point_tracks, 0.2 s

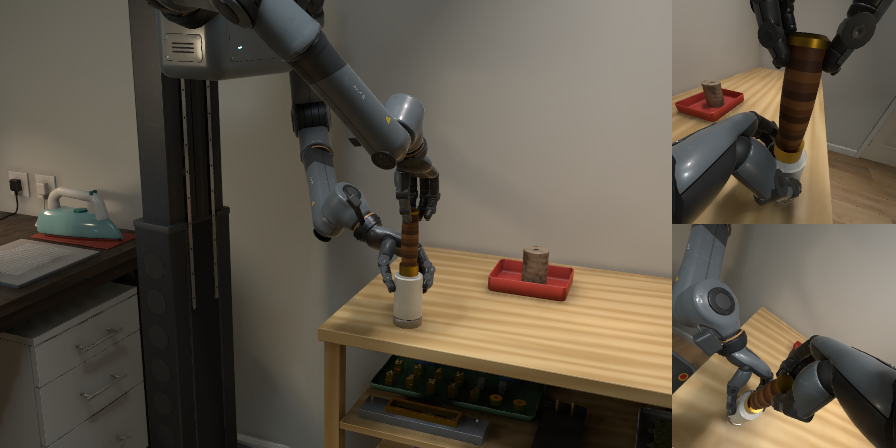R 142 -19 1427, -2 96 27, 48 -23 85, 21, tips 15 28 123, 25 66 124, 6 66 125, -14 60 121. L 141 119 1470, 10 89 -44, -99 4 -15, 48, tips 17 -16 123, 26 -79 125, 6 -81 125, -15 -73 121. Base. Camera 601, 0 -96 -28
0: (412.3, 151.0, 1.394)
1: (405.1, 215.2, 1.409)
2: (413.4, 210.5, 1.444)
3: (0.015, 0.028, 0.123)
4: (0.025, 0.066, 0.124)
5: (0.006, 0.066, 0.125)
6: (-0.014, 0.060, 0.121)
10: (398.2, 228.8, 1.522)
11: (389.6, 284.3, 1.465)
12: (423.2, 282.5, 1.475)
13: (0.017, -0.016, 0.123)
14: (0.026, -0.079, 0.125)
15: (0.006, -0.081, 0.125)
16: (-0.015, -0.073, 0.121)
base: (0.000, 0.000, 0.000)

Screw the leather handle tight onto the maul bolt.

0: (411.8, 151.5, 1.394)
1: (404.2, 214.3, 1.421)
2: (414.5, 212.3, 1.435)
3: (0.021, 0.055, 0.114)
4: (0.024, 0.050, 0.119)
5: (0.006, 0.056, 0.122)
6: (-0.013, 0.060, 0.121)
10: (398.4, 229.2, 1.522)
11: (393.6, 284.5, 1.466)
12: (419.6, 283.2, 1.474)
13: (0.019, -0.045, 0.116)
14: (0.027, -0.062, 0.122)
15: (0.006, -0.069, 0.122)
16: (-0.018, -0.072, 0.121)
